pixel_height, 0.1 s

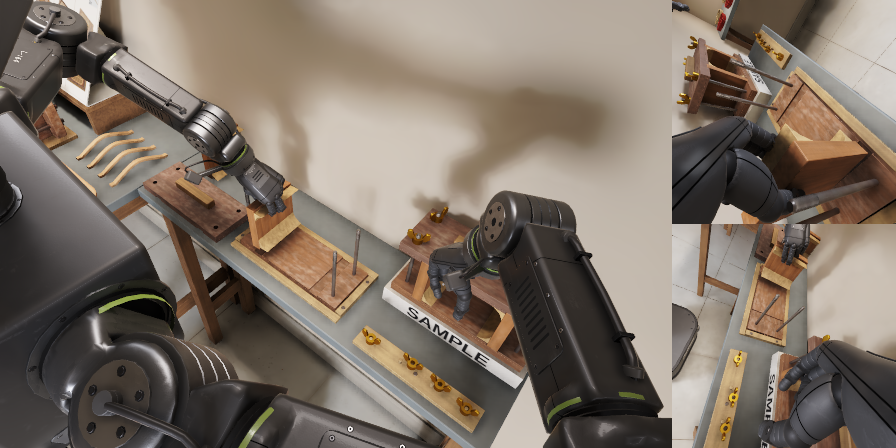R 172 519 333, 10 96 -25, -37 27 89, 21, tips 13 16 104, 13 63 105, 5 37 63, -8 34 56, -17 33 50. L -117 637 629, 6 93 37, -82 -16 55, 16, tips 13 -23 104, 21 -51 105, 6 -51 105, -9 -36 47, -18 -35 43. Base. Camera 761, 2 74 68, 100 -3 0

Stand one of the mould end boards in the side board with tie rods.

R447301241500500500501t500500500i500500500m501500500r500500500l499500500 L269205121500501499485t502479493i498512496m500510495r500500500l500500500 B500500500
